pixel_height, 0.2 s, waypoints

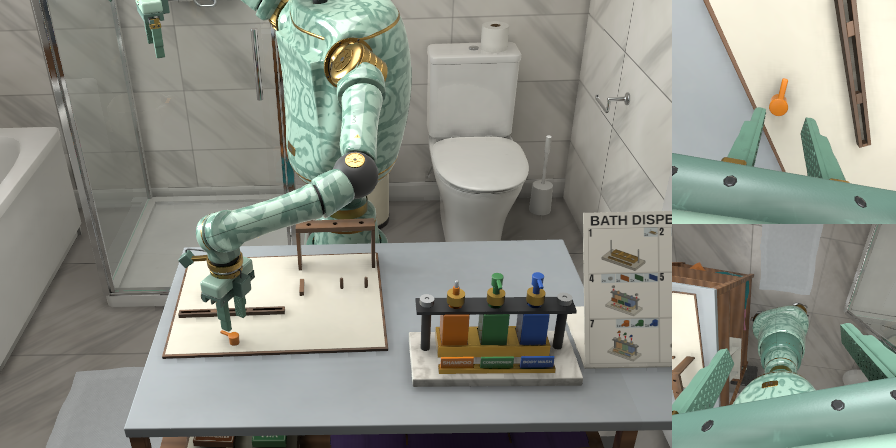R -465 593 1815, 0 100 0, -36 0 93, 110. L -241 963 1202, 0 100 2, 51 -2 86, 38. Base. Camera 1032, -2 53 85, 100 3 0

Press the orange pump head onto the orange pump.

R154044439500500500500 L232319064500500500500 B500500500
